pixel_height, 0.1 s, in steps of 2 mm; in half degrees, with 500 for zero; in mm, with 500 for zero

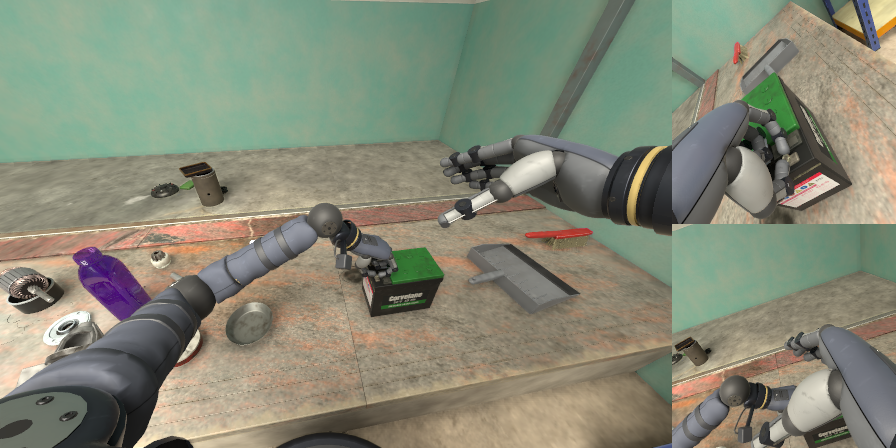R 143 140 259, -75 57 35, 34 -13 93, 96, tips 15 -12 123, 21 106 124, 4 106 125, -13 107 122, -28 104 102. L 105 467 392, 12 99 2, -98 12 -15, 0, tips 14 -37 107, 22 -56 108, 7 -44 74, -10 -40 67, -21 -40 60. Camera 939, 0 61 80, 100 0 0

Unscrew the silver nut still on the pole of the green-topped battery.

R449187400 L376276236t506492495i498507495m500500499r500500500l500500500
